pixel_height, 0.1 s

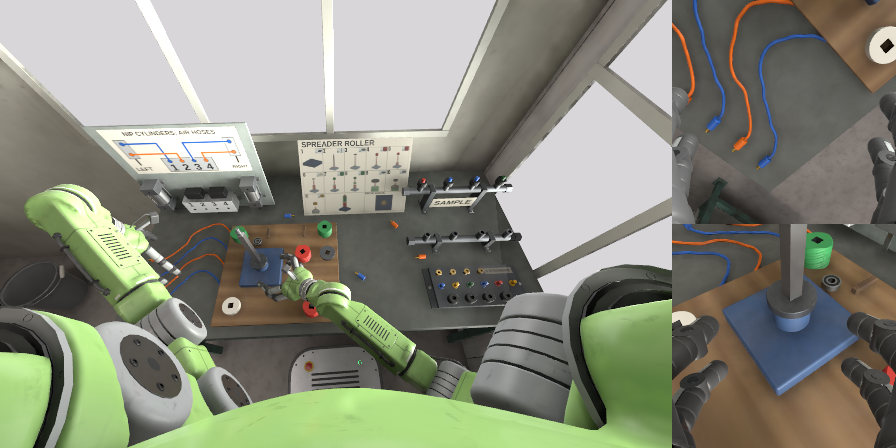R -189 728 270, -73 49 46, 53 0 85, 88, tips 19 -52 147, 18 52 147, -18 52 147, -18 -52 147. L -493 618 273, 4 100 4, 71 0 -71, 126, tips 18 74 147, 18 -74 147, -18 -74 147, -18 74 147. Base. Camera 840, 0 85 53, 100 0 0

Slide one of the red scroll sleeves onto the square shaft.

R287283116499490498501t500500500i500500500m500500500r500500500 L157257222500500500500 B500500500
